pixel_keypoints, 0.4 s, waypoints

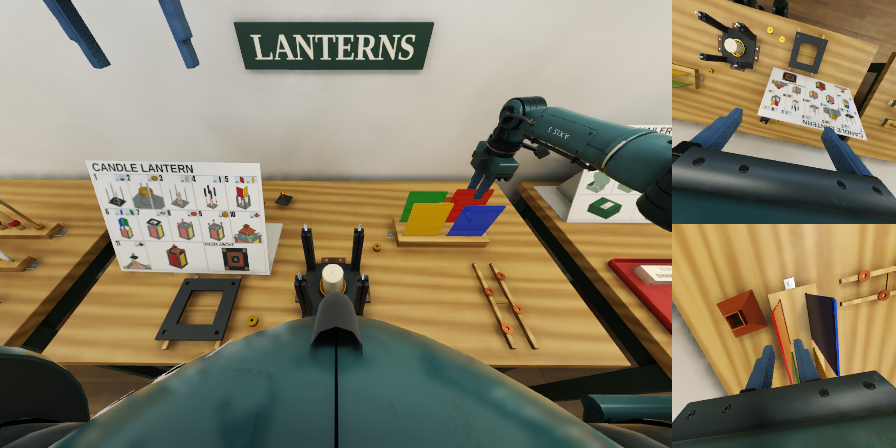R 390 -93 625, 0 67 75, 0 75 -67, 28. L -250 -217 290, 0 66 75, -100 0 0, 110. Base. Head 0 49. Camera 566, 0 -66 -75

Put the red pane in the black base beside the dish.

R659396512633445510639461511 L221084502 B500500500
